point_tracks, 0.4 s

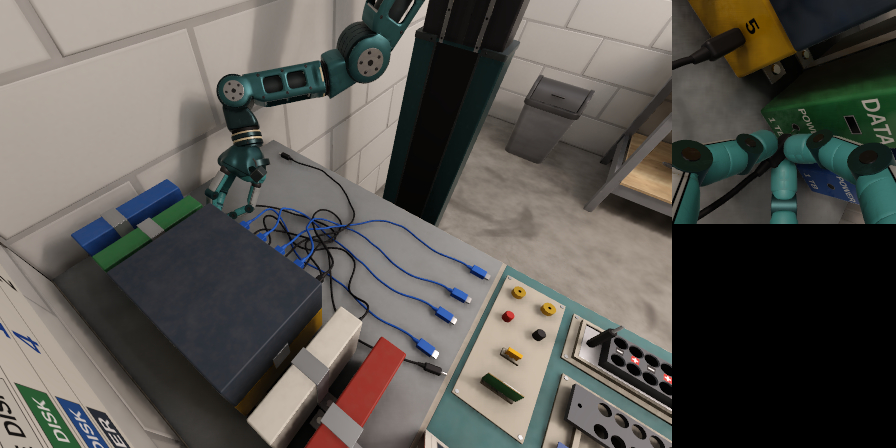R -243 -19 650, -47 88 10, -88 -45 -15, 9, tips 0 -14 152, 8 5 150, -13 7 152. Base. Camera 542, 3 -64 -77
0: (243.7, 162.3, 0.638)
1: (224.7, 217.2, 0.652)
2: (211.8, 210.8, 0.648)
3: (0.000, -0.014, 0.152)
4: (0.008, 0.005, 0.150)
5: (-0.013, 0.007, 0.152)
base: (0.000, 0.000, 0.000)

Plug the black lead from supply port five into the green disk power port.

0: (242.2, 163.8, 0.635)
1: (221.1, 217.8, 0.649)
2: (212.1, 213.4, 0.646)
3: (0.000, -0.010, 0.150)
4: (0.007, 0.005, 0.150)
5: (-0.009, 0.003, 0.150)
